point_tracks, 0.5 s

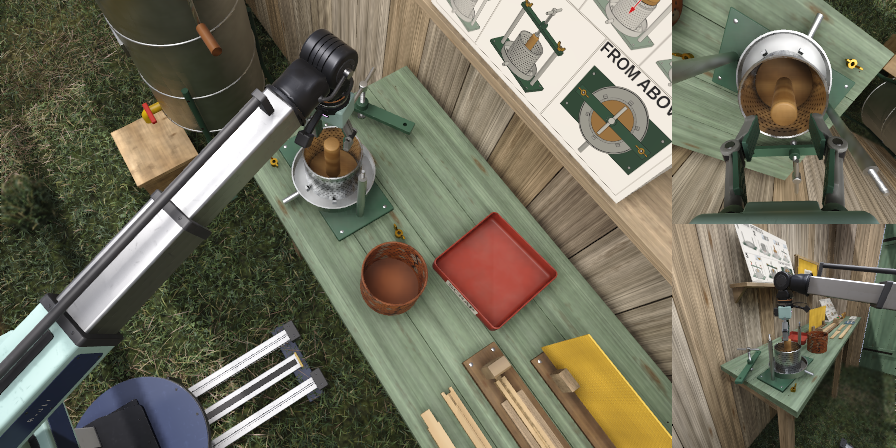R -7 -178 951, 2 36 93, -88 -43 19, 58. Base. Camera 1003, -2 -36 -93
0: (330.0, 99.6, 0.839)
1: (348.7, 143.1, 0.943)
2: (315.0, 127.8, 0.958)
base: (0.000, 0.000, 0.000)

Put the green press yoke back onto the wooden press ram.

0: (353.6, 56.1, 0.869)
1: (366.2, 101.7, 0.975)
2: (339.0, 89.9, 0.986)
